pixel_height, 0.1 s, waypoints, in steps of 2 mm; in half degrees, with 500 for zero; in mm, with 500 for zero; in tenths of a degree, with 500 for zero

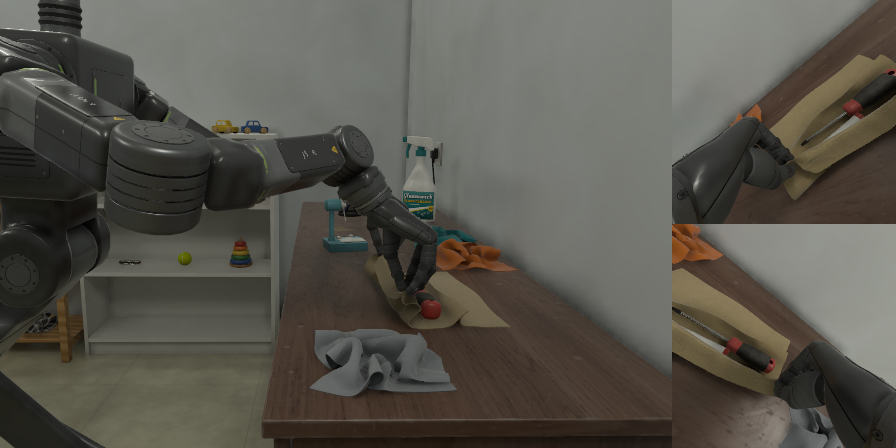R 113 242 801, 0 100 0, 100 0 3, 0, tips 14 39 125, 19 47 124, 3 50 126, -13 47 122, -28 49 110. L 105 244 1041, 0 100 0, -100 0 -4, 0, tips 15 -34 125, 21 -48 125, 5 -49 126, -13 -47 122, -27 -49 109. Base. Camera 1108, 0 18 98, 100 -1 0

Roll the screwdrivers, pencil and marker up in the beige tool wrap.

R391283433500500500500t504530486i501486494m501491495r500500500l500500500 L375249431500499500500t502475490i498514494m500508496l500500500 B500500500
